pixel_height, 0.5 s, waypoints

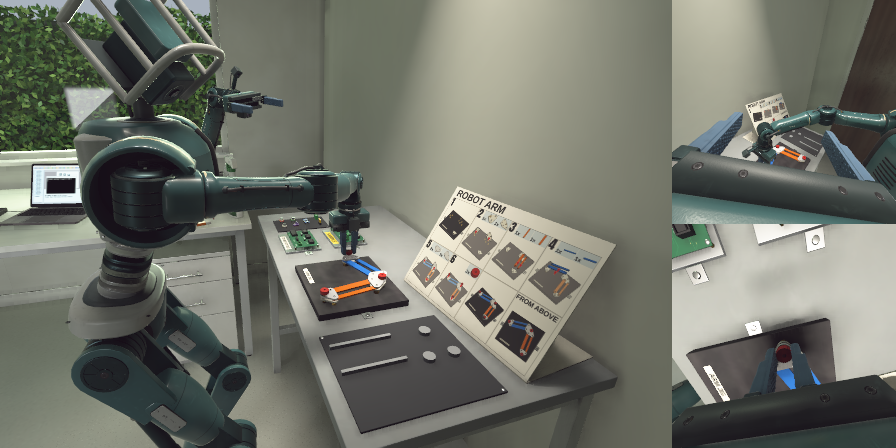R 47 470 1017, 1 100 0, 95 -1 30, 20. L -206 70 1132, 80 7 -60, -60 12 -79, 110. Base. Camera 523, 1 36 93, 100 -2 0

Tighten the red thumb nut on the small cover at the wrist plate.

R347249052500629501480 L264105453 B500500500
